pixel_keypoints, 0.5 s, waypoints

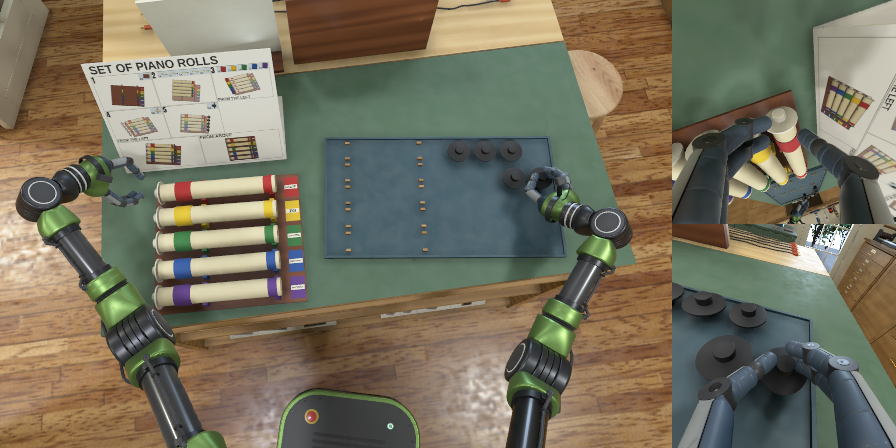R 521 -121 1235, -2 -67 74, 94 -26 -21, 13, tips 0 -16 146, 12 10 147, -12 18 147. L -479 -93 1180, 44 11 89, 22 -98 1, 28, tips 0 23 145, 12 -22 146, -12 -22 147. Base. Camera 1194, 0 -30 -95

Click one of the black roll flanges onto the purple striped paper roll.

R721473500700429499708425501t500513495i500490496m500488496 L258426500303429500299454500t500500500i500501500m500500500 B500500500
